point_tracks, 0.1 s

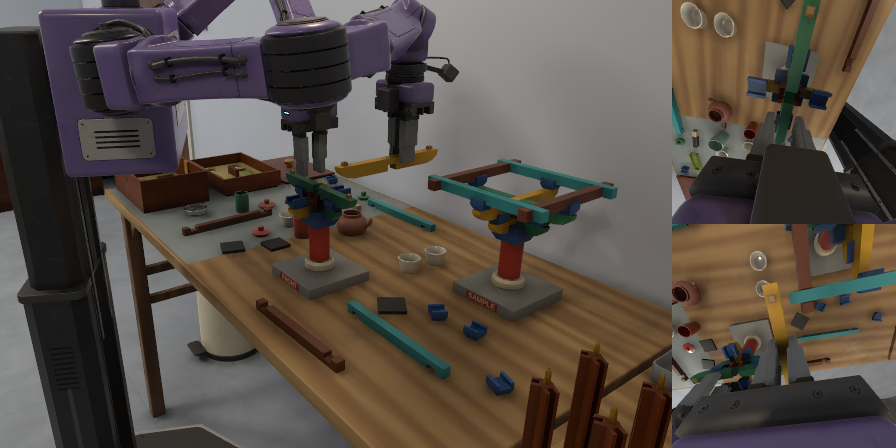R 114 -121 976, 1 93 36, 58 29 -76, 15. L -48 -107 1068, 1 93 36, -81 22 -54, 27. Base. Camera 1304, 0 -93 -36
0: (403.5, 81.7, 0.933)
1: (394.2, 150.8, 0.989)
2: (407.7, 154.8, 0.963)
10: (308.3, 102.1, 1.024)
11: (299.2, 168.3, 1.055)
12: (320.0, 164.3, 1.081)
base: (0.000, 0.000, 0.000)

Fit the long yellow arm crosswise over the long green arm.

0: (367.1, 84.4, 0.967)
1: (360.8, 151.4, 1.021)
2: (370.7, 154.6, 0.999)
10: (310.7, 93.4, 1.067)
11: (302.0, 157.6, 1.096)
12: (321.7, 153.3, 1.126)
